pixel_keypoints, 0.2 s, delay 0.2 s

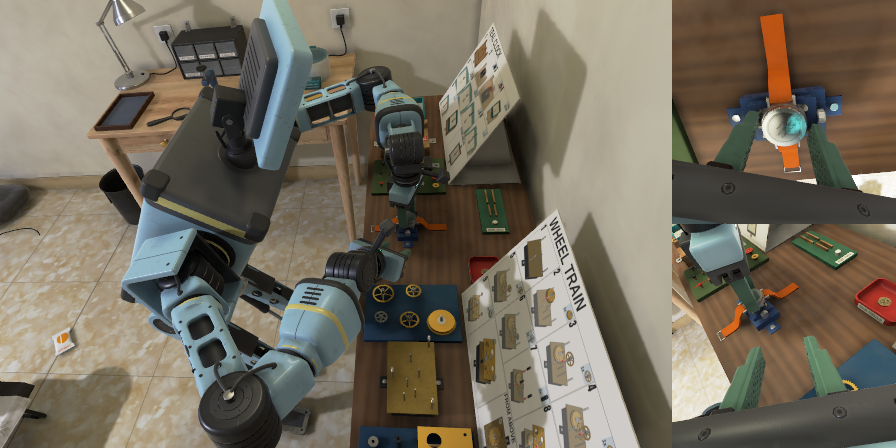R 131 58 1014, 51 -14 85, 84 32 -44, 40. L 180 -23 1169, 12 69 71, -43 69 -59, 50. Base. Camera 1747, -13 -69 -71

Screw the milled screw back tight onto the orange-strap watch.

R534555500 L569432500566499499573472501 B500500500
